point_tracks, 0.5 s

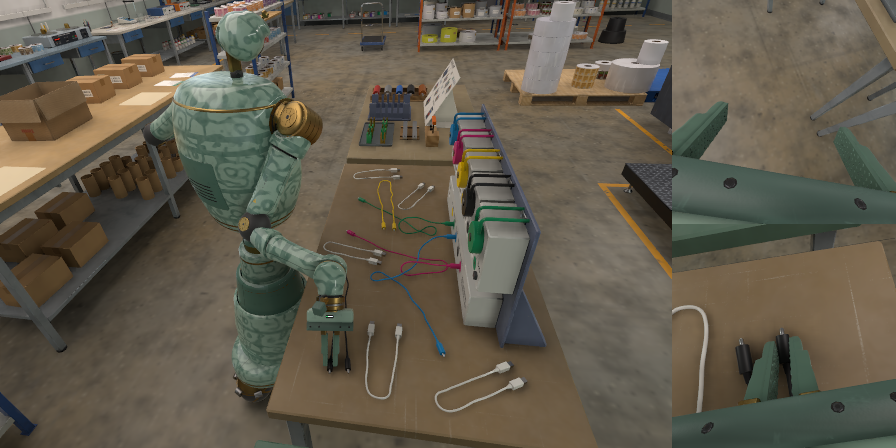R -14 328 912, 0 100 -10, -100 0 6, 13. L -379 -443 1742, 45 30 84, 77 34 -54, 110. Base. Camera 1674, -5 -81 -58
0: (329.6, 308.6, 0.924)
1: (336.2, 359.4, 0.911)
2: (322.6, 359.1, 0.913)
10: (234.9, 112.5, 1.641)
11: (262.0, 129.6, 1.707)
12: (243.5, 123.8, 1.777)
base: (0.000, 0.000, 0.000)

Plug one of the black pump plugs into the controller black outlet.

0: (330.3, 296.4, 0.907)
1: (335.2, 347.9, 0.895)
2: (326.7, 347.9, 0.896)
10: (235.0, 112.5, 1.641)
11: (262.0, 129.6, 1.707)
12: (243.5, 123.8, 1.777)
